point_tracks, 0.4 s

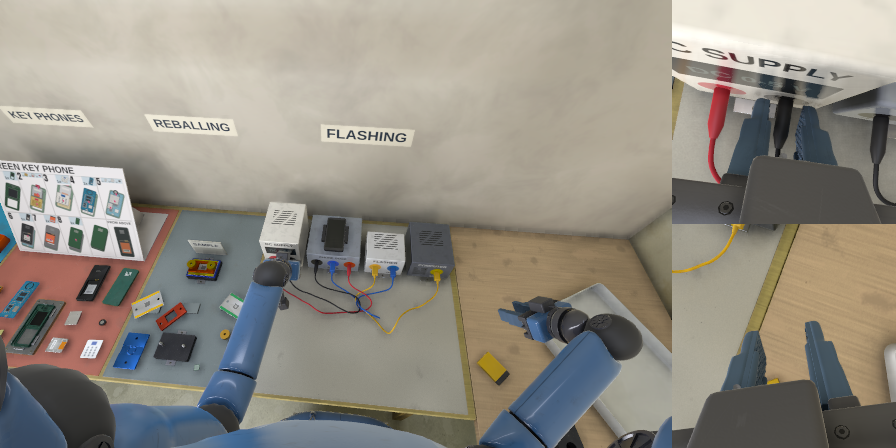R 419 208 758, -23 8 97, 91 -34 24, 34. L -140 122 957, 5 0 100, 100 7 -5, 23. Base. Camera 896, 0 -59 -81
0: (556.5, 321.8, 0.641)
1: (502.1, 315.0, 0.751)
2: (519.5, 305.9, 0.764)
10: (279.5, 269.3, 0.837)
11: (295.5, 264.0, 0.956)
12: (281.3, 262.9, 0.958)
base: (0.000, 0.000, 0.000)

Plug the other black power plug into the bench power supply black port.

0: (556.8, 322.1, 0.641)
1: (502.2, 315.2, 0.751)
2: (519.8, 306.0, 0.764)
10: (279.3, 269.4, 0.834)
11: (295.4, 264.0, 0.953)
12: (281.1, 262.9, 0.955)
